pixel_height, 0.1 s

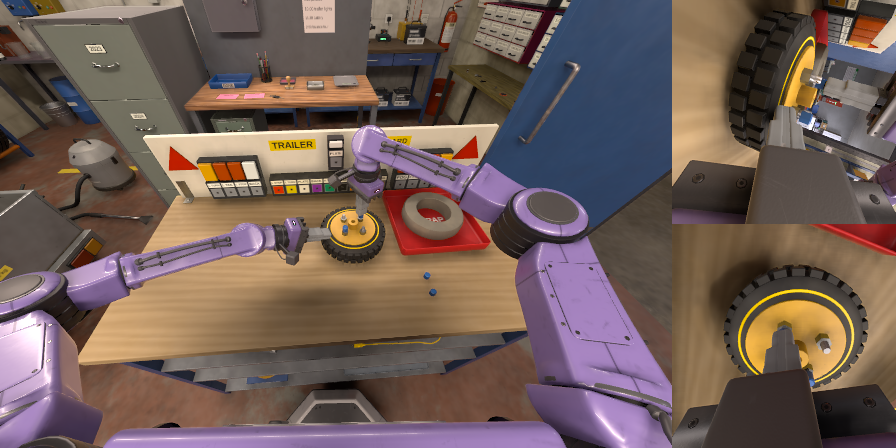R 76 467 477, 0 100 0, 55 0 -84, 0. L -31 501 414, 85 36 39, 33 -93 15, 0. Base. Head -1 48. Camera 568, 0 74 67, 100 0 0

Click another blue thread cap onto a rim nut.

R360208103500500500500 L324234061499501501501 B500500500
